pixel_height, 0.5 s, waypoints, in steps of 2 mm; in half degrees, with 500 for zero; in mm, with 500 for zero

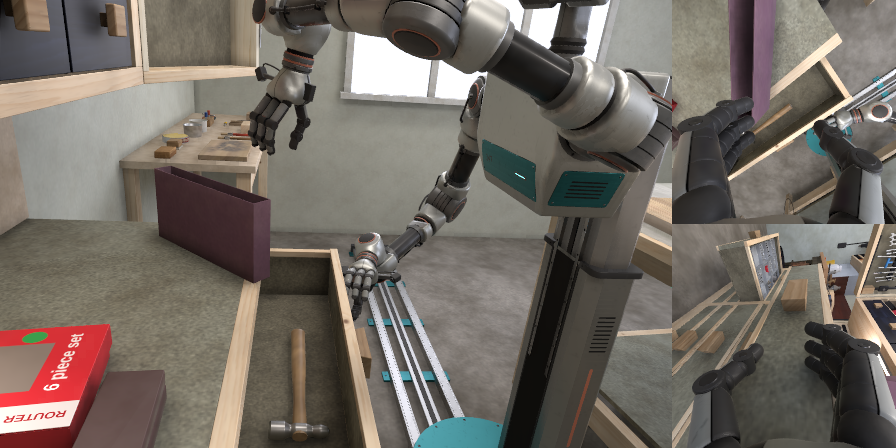R 80 558 967, -21 21 -96, -4 -98 -21, 47, tips 0 -33 145, 23 32 146, 0 32 146, -23 32 146. L -104 183 952, -21 98 4, 61 10 79, 69, tips 0 44 145, 23 -42 146, 0 -43 147, -23 -43 147. Camera 1337, 2 35 94, 100 -6 0

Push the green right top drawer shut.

R303303388501501499501t500500500i500500500m500500500r500501501 L279141577500500499501t500500500i500500500m500500500r500500500
